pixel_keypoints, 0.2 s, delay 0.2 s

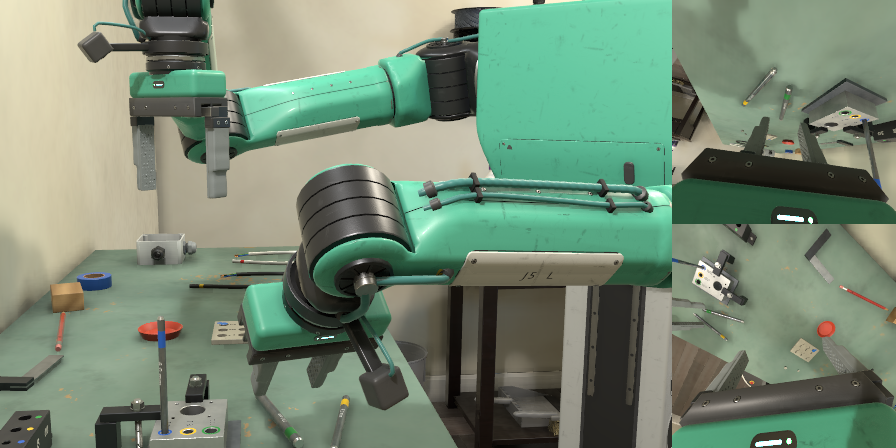R -173 -45 815, 0 99 16, -78 -10 62, 110. L -42 137 661, -26 63 73, -93 5 -37, 43. Camera 299, 0 -99 -16

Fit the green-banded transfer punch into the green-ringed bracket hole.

R341273500384443500309432500 L484624504418740504484726504
